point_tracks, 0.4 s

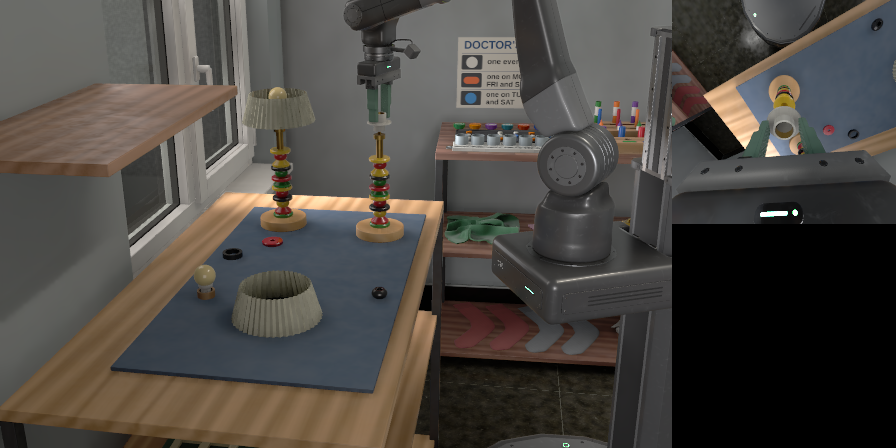R 96 -242 1844, 3 94 34, -55 30 -78, 41. Base. Camera 699, -2 -94 -34
0: (378.1, 58.6, 1.804)
1: (385.5, 110.7, 1.868)
2: (371.4, 116.1, 1.821)
base: (0.000, 0.000, 0.000)

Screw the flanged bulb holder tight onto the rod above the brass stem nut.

0: (378.5, 58.7, 1.803)
1: (374.2, 110.8, 1.871)
2: (383.7, 116.3, 1.816)
